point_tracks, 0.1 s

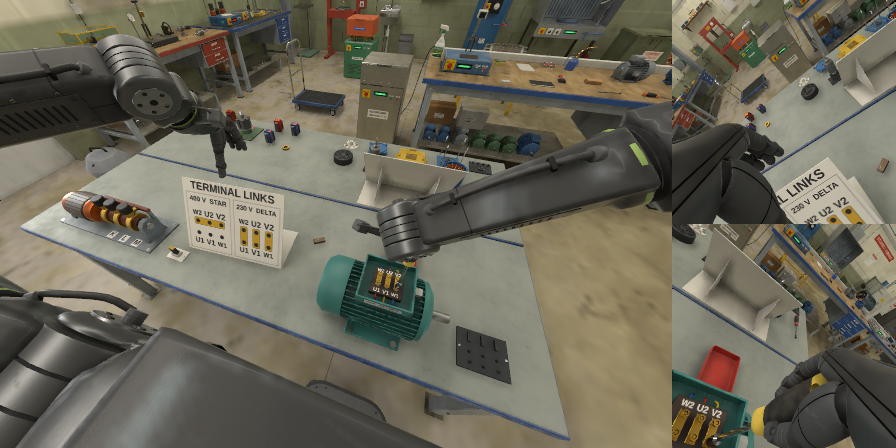R 156 63 477, 7 67 74, 63 -61 49, 22, tips 12 28 105, 18 61 105, 4 65 104, -10 59 102, -23 60 92. L -220 -139 476, 0 65 76, -12 76 -64, 81, tips 13 10 103, 18 -89 104, 3 -90 105, -11 -90 102, -24 -88 86. Base. Camera 802, 0 -64 -77
0: (420.1, 213.4, 0.388)
1: (403.5, 259.6, 0.466)
2: (412.8, 246.2, 0.487)
3: (0.012, 0.028, 0.105)
4: (0.018, 0.061, 0.105)
5: (0.004, 0.065, 0.104)
6: (-0.010, 0.059, 0.102)
7: (-0.023, 0.060, 0.092)
10: (207.1, 97.1, 0.385)
11: (221.0, 172.2, 0.444)
12: (240.9, 145.1, 0.509)
13: (0.013, 0.010, 0.103)
14: (0.018, -0.089, 0.104)
15: (0.003, -0.090, 0.105)
16: (-0.011, -0.090, 0.102)
17: (-0.024, -0.088, 0.086)
base: (0.000, 0.000, 0.000)

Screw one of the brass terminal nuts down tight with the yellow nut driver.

0: (421.7, 208.8, 0.381)
1: (406.0, 253.8, 0.463)
2: (413.4, 245.6, 0.476)
3: (0.017, 0.053, 0.094)
4: (0.017, 0.045, 0.101)
5: (0.004, 0.055, 0.101)
7: (-0.023, 0.061, 0.092)
10: (207.6, 96.9, 0.385)
11: (221.4, 172.0, 0.444)
12: (241.3, 144.9, 0.509)
